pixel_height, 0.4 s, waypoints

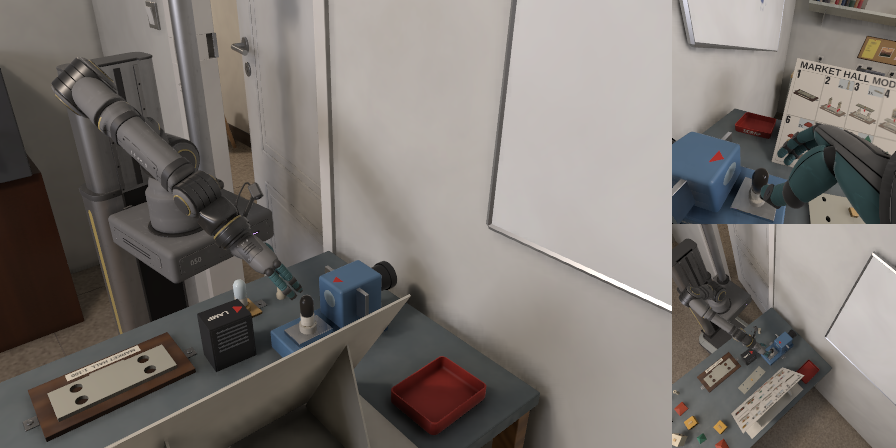R -95 546 816, 49 84 25, 44 1 -90, 38, tips 13 14 105, 18 65 105, 4 64 105. Base. Camera 700, -1 47 88, 100 3 0

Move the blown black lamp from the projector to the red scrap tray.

R304303105500500500492t500505500i500496500m500495500 B500500500
